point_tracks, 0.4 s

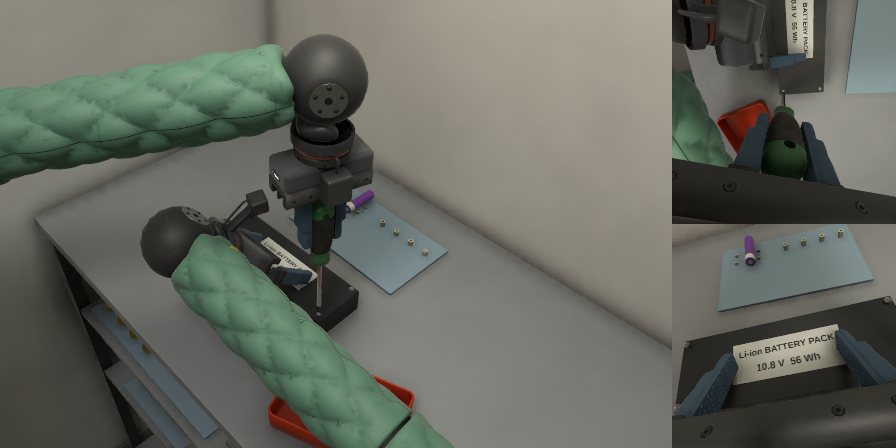R -87 51 900, 50 14 85, 72 49 -50, 100. L -20 10 736, -4 74 67, 88 -30 38, 31. Base. Camera 698, 4 -74 -67
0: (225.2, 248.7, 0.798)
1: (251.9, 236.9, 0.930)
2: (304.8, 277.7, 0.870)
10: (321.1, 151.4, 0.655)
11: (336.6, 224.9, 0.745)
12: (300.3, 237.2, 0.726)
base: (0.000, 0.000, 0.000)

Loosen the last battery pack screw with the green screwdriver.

0: (226.7, 251.9, 0.802)
1: (252.7, 240.8, 0.935)
2: (305.4, 281.3, 0.875)
10: (325.3, 151.4, 0.656)
11: (330.0, 233.2, 0.734)
12: (315.5, 228.0, 0.740)
